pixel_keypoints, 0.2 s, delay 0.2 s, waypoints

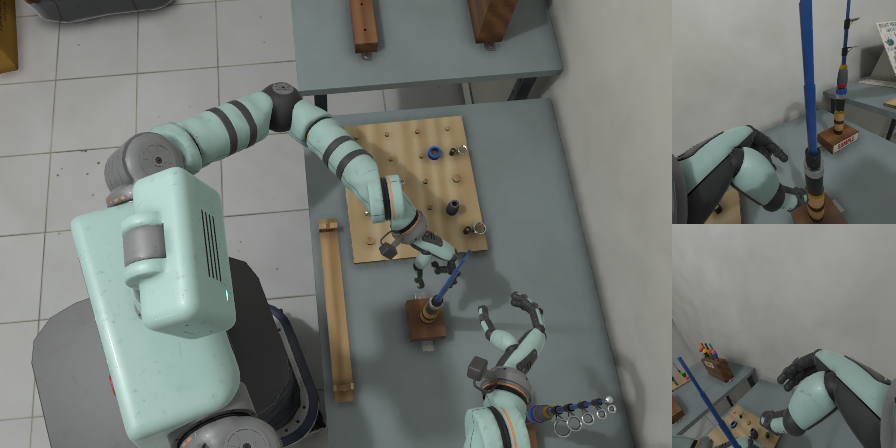R 238 119 908, -28 -60 75, 95 -30 11, 38, tips 13 14 104, 18 65 105, 3 65 106. L 182 108 1153, 1 82 57, -100 1 0, 25, tips 12 -13 105, 13 -65 105, 5 -37 62. Base. Camera 1305, 0 -34 -94

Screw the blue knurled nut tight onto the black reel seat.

R706715500644630500681611500t500500500i500500500m500500500 L601469520583550519609549519t500501500i500499500m500500500 B500499500
